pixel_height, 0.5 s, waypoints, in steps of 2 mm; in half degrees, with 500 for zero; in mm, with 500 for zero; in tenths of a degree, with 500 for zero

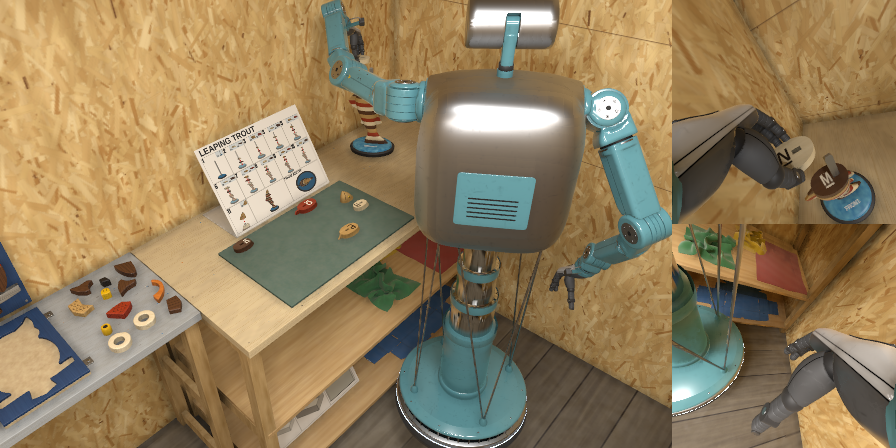R 669 1313 1286, -9 96 -26, -14 25 96, 96, tips 15 -12 123, 21 106 124, 4 106 125. L 47 736 1946, 22 97 -6, -23 -1 -97, 44, tips 15 -15 125, 21 -74 126, 4 -74 125. Base. Camera 1950, -3 61 79, 100 5 0

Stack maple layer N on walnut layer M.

Rt500500500 L366059604500500500485t501492499i500505499m500501499 B500500500
